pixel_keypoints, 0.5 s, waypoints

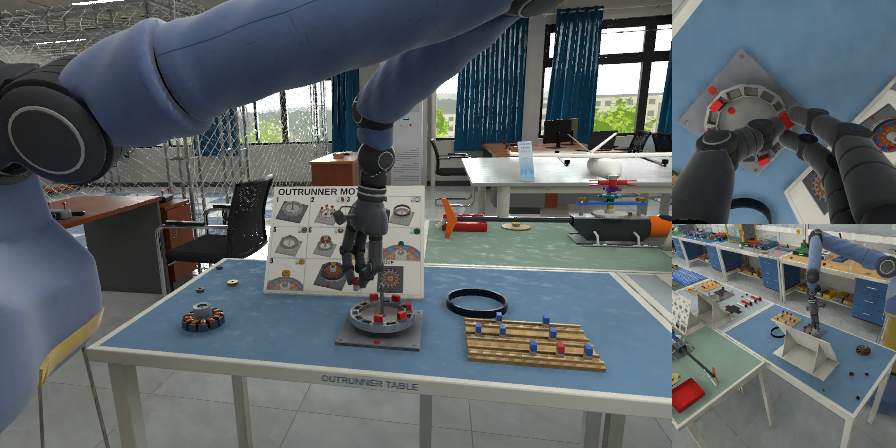R 54 115 986, -11 95 29, -46 -31 83, 0, tips 0 -10 176, 15 13 179, -15 5 176. Base. Camera 441, -4 -97 -23

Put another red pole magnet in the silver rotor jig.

R531525508526603508521597508t500508496i500488495m500499499 B500500500
